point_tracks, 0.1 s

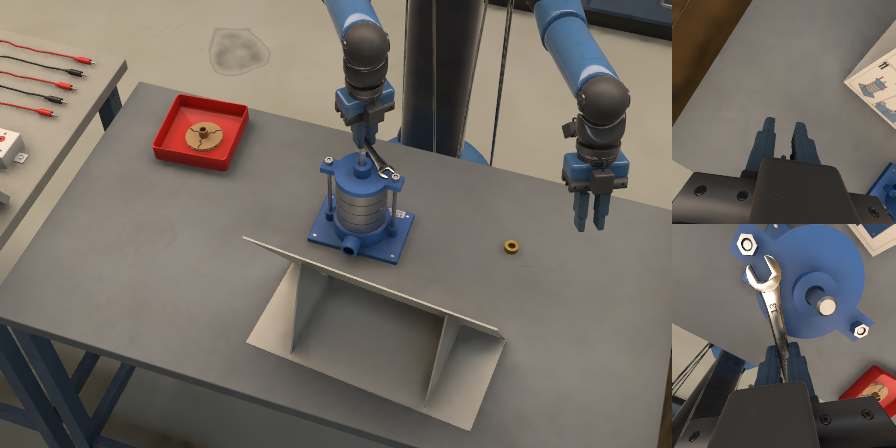R 52 -158 1692, 1 61 80, -90 36 -26, 12. L 427 -5 1554, 5 84 54, -100 8 -4, 22. Base. Camera 1426, -1 -61 -79
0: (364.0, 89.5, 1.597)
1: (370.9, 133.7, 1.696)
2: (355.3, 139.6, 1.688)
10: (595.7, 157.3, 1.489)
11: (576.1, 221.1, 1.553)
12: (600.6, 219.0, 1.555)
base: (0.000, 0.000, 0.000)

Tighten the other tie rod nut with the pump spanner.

0: (368.1, 93.0, 1.590)
1: (371.8, 138.2, 1.688)
2: (362.1, 141.9, 1.683)
10: (595.8, 157.6, 1.489)
11: (576.1, 221.3, 1.553)
12: (600.7, 219.3, 1.555)
